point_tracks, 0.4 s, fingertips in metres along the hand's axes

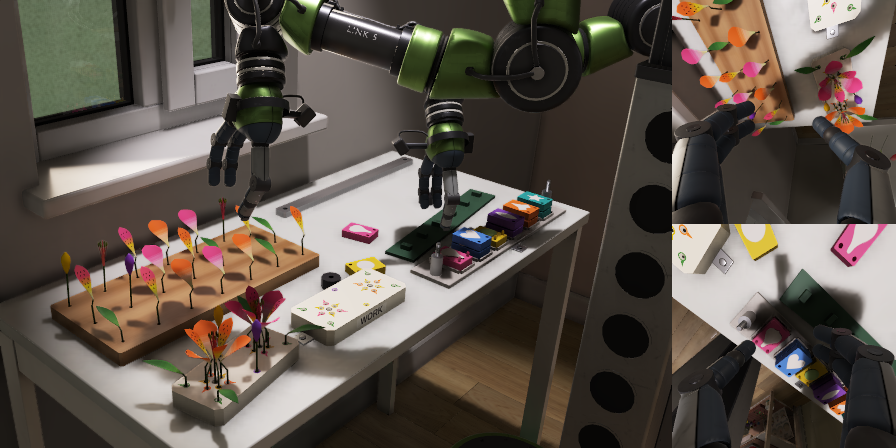R 171 -24 1264, -3 90 44, -18 -43 88, 64, tips 0 -41 146, 12 40 147, -12 40 147. L -133 -43 987, -31 84 46, 45 55 -70, 64, tips 0 41 146, 12 -40 147, -12 -40 147. Base. Camera 608, 4 -90 -43
0: (444.1, 140.9, 1.211)
1: (445.3, 219.6, 1.227)
2: (430.2, 198.7, 1.300)
3 thumb: (0.000, -0.041, 0.146)
4 index: (0.012, 0.040, 0.147)
5 middle: (-0.012, 0.040, 0.147)
10: (256.9, 106.8, 0.932)
11: (245.1, 207.2, 0.957)
12: (221.9, 174.0, 1.016)
13 thumb: (0.000, 0.041, 0.146)
14 index: (0.012, -0.040, 0.147)
15 middle: (-0.012, -0.040, 0.147)
base: (0.000, 0.000, 0.000)

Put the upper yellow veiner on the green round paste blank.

0: (389.0, 149.7, 1.181)
1: (367.7, 227.1, 1.203)
2: (400.2, 211.8, 1.261)
3 thumb: (0.000, -0.040, 0.146)
4 index: (0.012, 0.041, 0.147)
5 middle: (-0.012, 0.041, 0.147)
10: (256.7, 106.9, 0.932)
11: (245.0, 207.4, 0.957)
12: (221.8, 173.9, 1.017)
14 index: (0.012, -0.039, 0.147)
